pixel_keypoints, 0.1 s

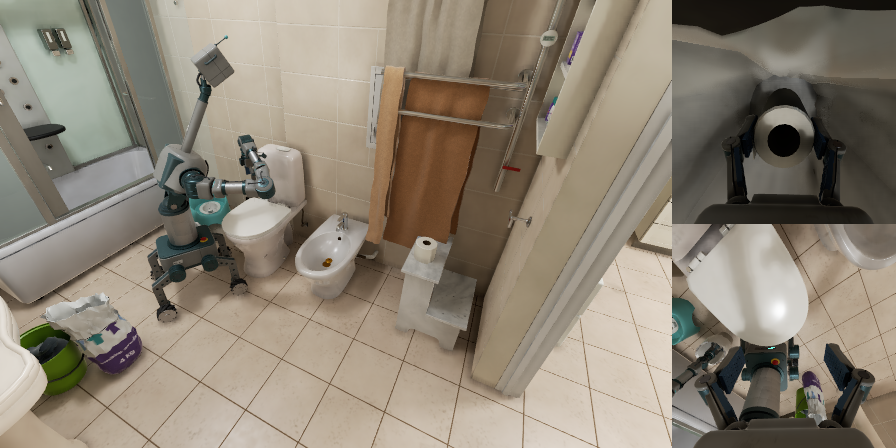R -491 -267 1844, -1 81 58, 50 51 -70, 96. L -1122 126 2464, 5 83 56, -36 54 -76, 65. Base. Camera 1621, 1 -82 -58

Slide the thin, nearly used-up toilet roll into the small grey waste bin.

R412401500 L350504500350529496360517503
